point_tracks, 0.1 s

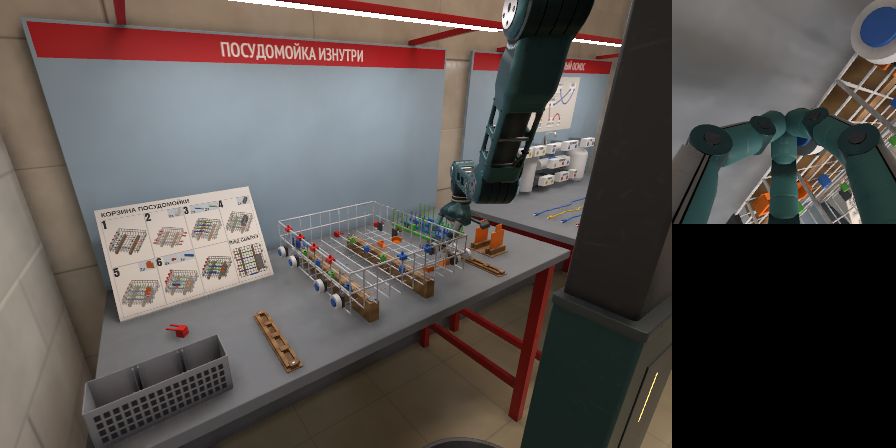R 328 69 1037, -48 88 0, -71 -39 -58, 0, tips 0 -7 154, 8 5 154, -7 4 154. Base. Camera 505, -4 -94 -34
0: (456.1, 211.6, 1.037)
1: (439.8, 245.7, 1.043)
2: (436.4, 243.5, 1.031)
3: (0.000, -0.007, 0.154)
4: (0.008, 0.005, 0.154)
5: (-0.007, 0.004, 0.154)
base: (0.000, 0.000, 0.000)

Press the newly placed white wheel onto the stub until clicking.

0: (453.4, 212.5, 1.030)
1: (436.9, 246.9, 1.035)
2: (433.5, 244.7, 1.024)
3: (0.000, -0.001, 0.151)
4: (0.003, 0.002, 0.150)
5: (-0.001, 0.000, 0.150)
base: (0.000, 0.000, -0.001)
